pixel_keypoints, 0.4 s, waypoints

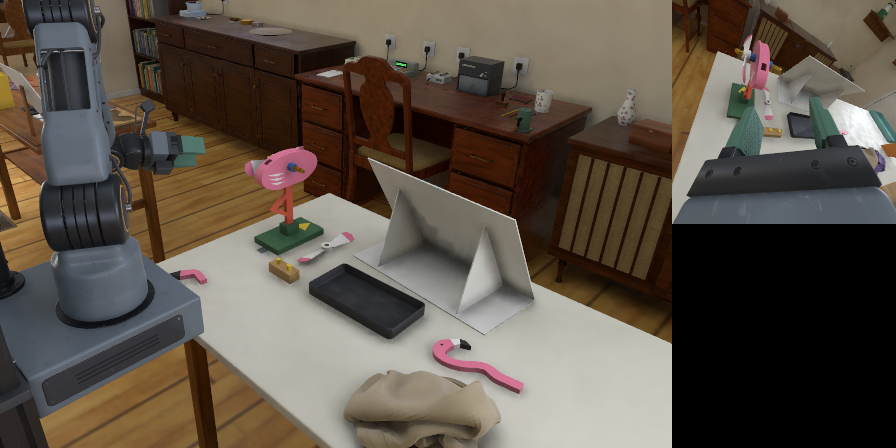R -317 -160 1262, 85 -5 53, 49 -30 -82, 58. Base. Camera 1556, 1 -88 -47

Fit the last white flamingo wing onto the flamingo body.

R362432555403452554417447557 B500500501
